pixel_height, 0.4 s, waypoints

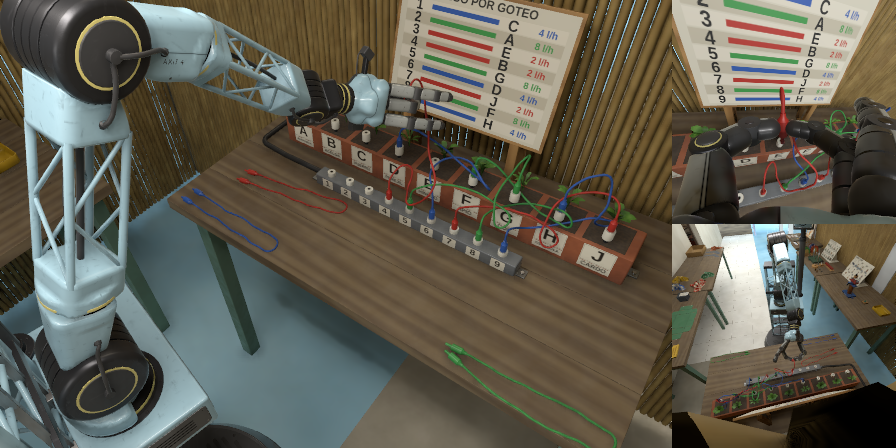R 117 635 985, 76 38 52, 61 -16 -78, 5, tips 0 -17 158, 30 100 175, 0 12 160, -30 95 176. Base. Camera 953, -5 72 69, 100 6 0

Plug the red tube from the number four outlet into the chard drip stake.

R360085275537519473495t500511494i500500500m500484491r500501500 B500500500
